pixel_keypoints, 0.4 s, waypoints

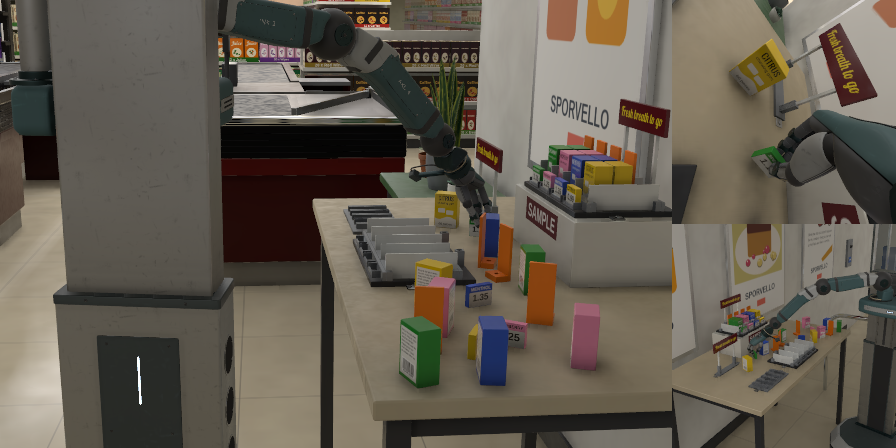R 329 -8 1958, 30 95 7, 54 -23 81, 8, tips 15 34 124, 21 57 126, 4 59 126. Base. Camera 1348, 1 -97 -24

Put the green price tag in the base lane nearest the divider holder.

R629363487642440489646437485t501507498i500495498m500498500 B501500500
